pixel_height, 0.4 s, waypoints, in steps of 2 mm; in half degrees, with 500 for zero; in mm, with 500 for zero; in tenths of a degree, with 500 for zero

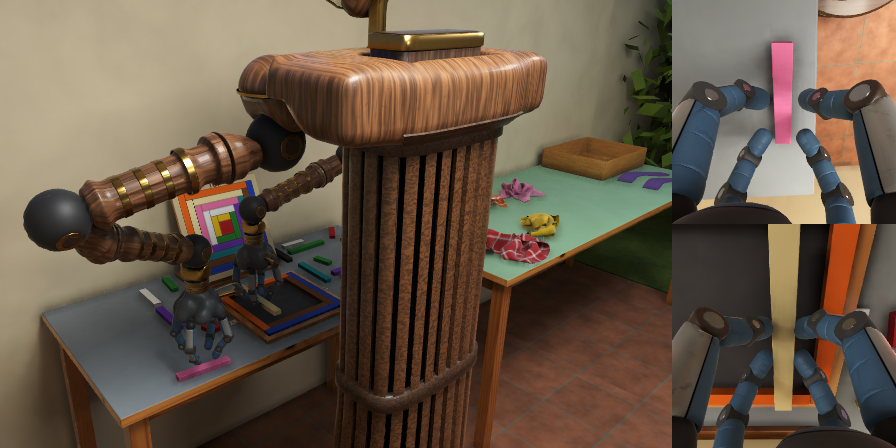R -230 863 1594, 3 100 -4, -100 3 7, 35, tips 0 -28 178, 27 0 179, 0 27 178, -28 -1 178. L -332 853 1279, 0 100 0, 99 0 -17, 47, tips 0 34 179, 34 0 179, 0 -33 179, -34 0 179. Base. Camera 1715, 1 36 93, 100 -1 0

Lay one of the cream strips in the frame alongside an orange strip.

R257299421507500509485t500502499i496497499m497497499r503503499 L202350431i500500500m500501500r500500500 B500500500
